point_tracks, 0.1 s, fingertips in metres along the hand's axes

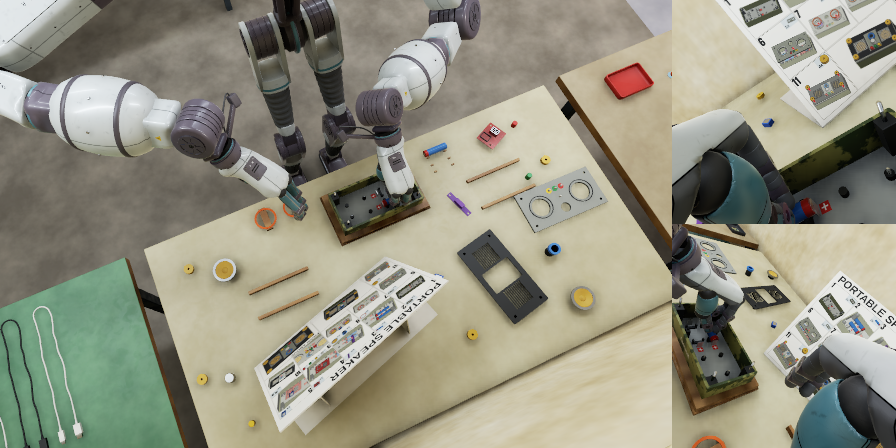R -138 -68 1067, 1 30 95, 86 49 -16, 119, tips 21 -14 152, 30 130 154, 6 130 155. L 144 -70 1218, 6 39 92, -46 -81 38, 0, tips 18 -51 153, 25 -66 154, 9 -54 88. Base. Camera 1185, -1 -31 -95
0: (265.2, 170.9, 0.953)
1: (247.6, 177.9, 1.079)
2: (299.5, 207.5, 1.056)
3 thumb: (0.021, -0.014, 0.152)
4 index: (0.030, 0.130, 0.154)
5 middle: (0.006, 0.130, 0.155)
10: (393.8, 172.8, 1.108)
11: (389.3, 192.7, 1.222)
12: (393.2, 198.9, 1.214)
13 thumb: (0.018, -0.051, 0.153)
14 index: (0.025, -0.066, 0.154)
15 middle: (0.009, -0.054, 0.088)
base: (0.000, 0.000, 0.000)

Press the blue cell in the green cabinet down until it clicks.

0: (265.2, 171.8, 0.953)
1: (247.6, 178.6, 1.079)
2: (299.5, 208.2, 1.056)
3 thumb: (0.021, -0.013, 0.152)
10: (393.1, 175.7, 1.118)
11: (388.5, 195.1, 1.232)
12: (392.4, 201.3, 1.225)
13 thumb: (0.022, -0.059, 0.151)
14 index: (0.026, -0.061, 0.153)
15 middle: (0.009, -0.054, 0.089)
